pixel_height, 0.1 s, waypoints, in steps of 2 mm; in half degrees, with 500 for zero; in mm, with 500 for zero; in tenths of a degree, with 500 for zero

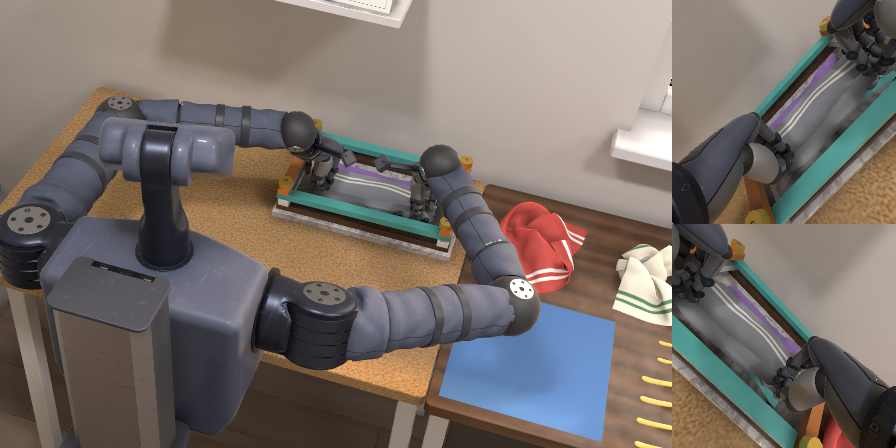R 264 1305 1440, 0 100 0, 7 0 100, 0, tips 15 32 123, 21 45 124, 5 43 124, -13 47 122, -28 49 110. L 83 1306 1490, 0 100 1, -51 0 -86, 0, tips 14 -40 122, 21 -46 124, 2 -46 125, -13 -47 122, -28 -49 110. Base. Camera 2144, 5 69 72, 100 -8 0

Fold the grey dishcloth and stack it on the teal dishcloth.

R419196427t504527488i497485492m500494496r500500500l500501500 L327173427t505476488i498517492m503508495r500500500l500500500 B500500500
